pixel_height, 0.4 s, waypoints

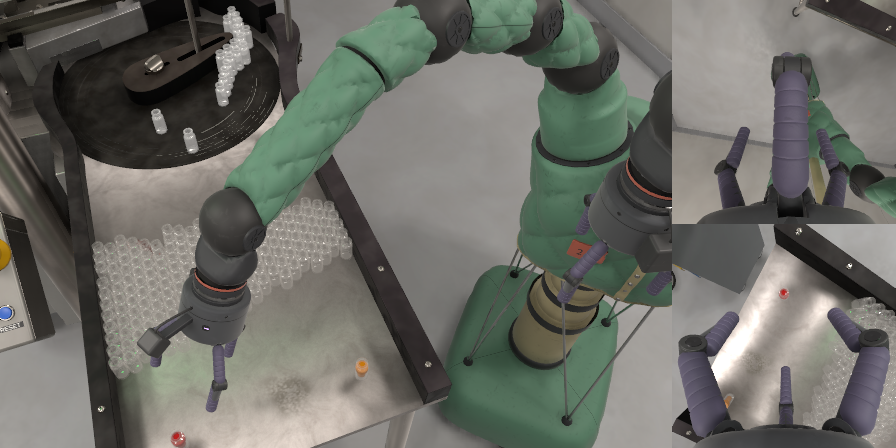R -185 749 316, -28 88 -38, -96 -23 16, 102. L 294 568 360, 0 100 0, -91 0 42, 102. Camera 874, 0 80 60, 100 0 0

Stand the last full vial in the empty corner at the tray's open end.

done
